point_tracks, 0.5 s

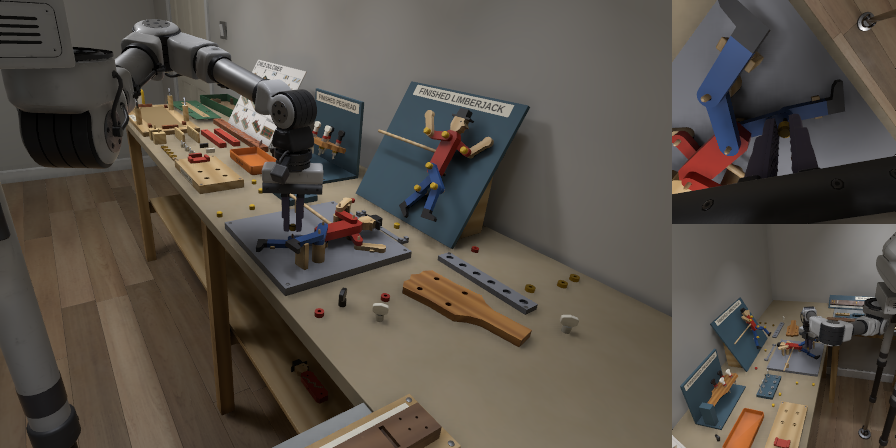R -85 1 861, -5 90 43, -100 -2 -6, 13. Base. Camera 440, 5 -90 -43
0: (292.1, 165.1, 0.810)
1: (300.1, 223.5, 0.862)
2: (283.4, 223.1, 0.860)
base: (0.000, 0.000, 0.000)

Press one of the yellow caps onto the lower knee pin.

0: (292.1, 168.3, 0.816)
1: (296.9, 226.1, 0.868)
2: (286.6, 225.9, 0.866)
